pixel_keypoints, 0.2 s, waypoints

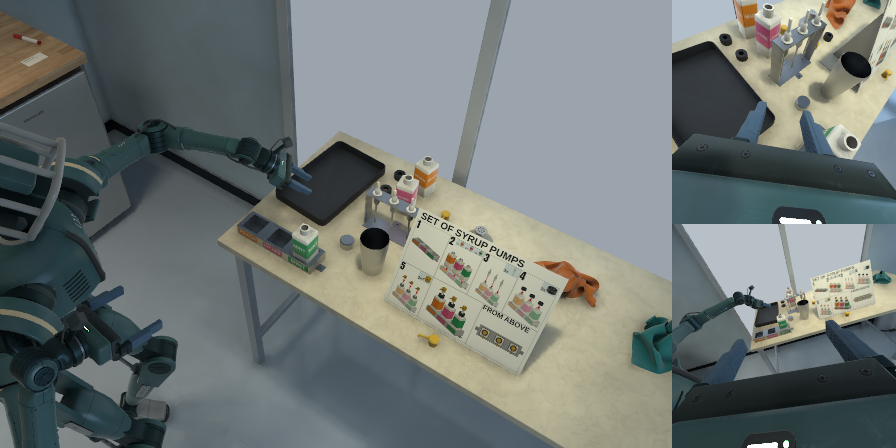R -393 167 1162, 62 -40 68, 77 50 -40, 110. L -88 -119 1764, 76 42 50, 2 75 -66, 48. Base. Camera 1420, 1 -67 -74

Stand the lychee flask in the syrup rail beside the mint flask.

R246673500 L437411500 B496512491
